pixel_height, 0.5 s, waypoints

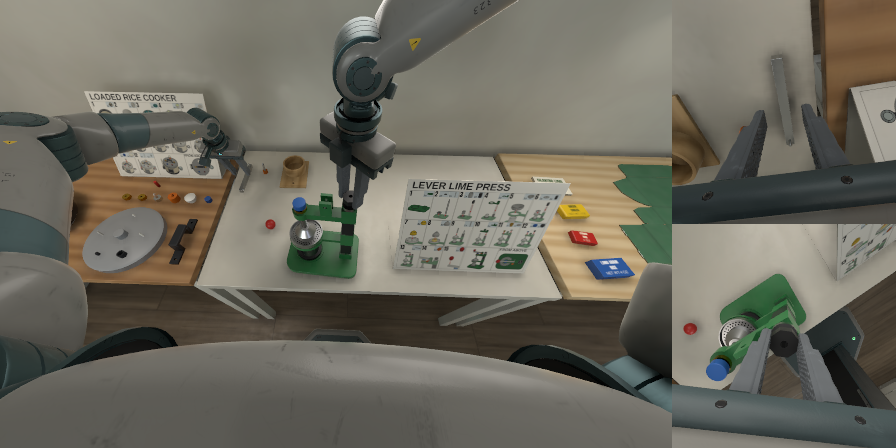R 33 385 312, 0 100 0, 68 0 -73, 32. L -377 642 650, 2 97 26, -100 0 6, 45. Base. Camera 702, 0 85 53, 100 0 0

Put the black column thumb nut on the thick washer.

R350197315500523500489 L240170060 B500500500
